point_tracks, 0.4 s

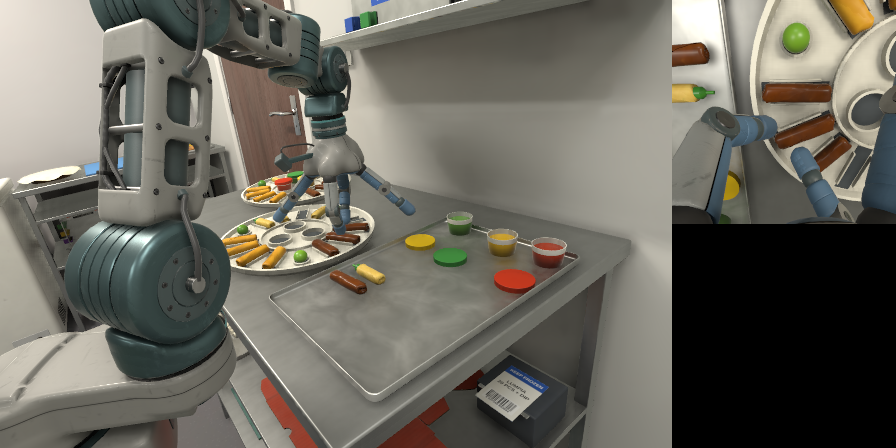R 12 -6 711, 14 92 37, 20 -39 90, 26, tips 0 -22 158, 124 0 138, 0 23 158, -124 0 138. Base. Camera 320, -14 -92 -37
0: (332.3, 156.5, 0.666)
1: (338.9, 224.5, 0.691)
2: (343.5, 215.0, 0.732)
3: (0.000, -0.022, 0.158)
4: (0.124, 0.000, 0.138)
5: (0.000, 0.023, 0.158)
6: (-0.124, 0.000, 0.138)
base: (0.000, 0.000, 0.000)

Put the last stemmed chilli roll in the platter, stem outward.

0: (345.2, 165.2, 0.599)
1: (345.7, 239.9, 0.628)
2: (361.9, 229.4, 0.659)
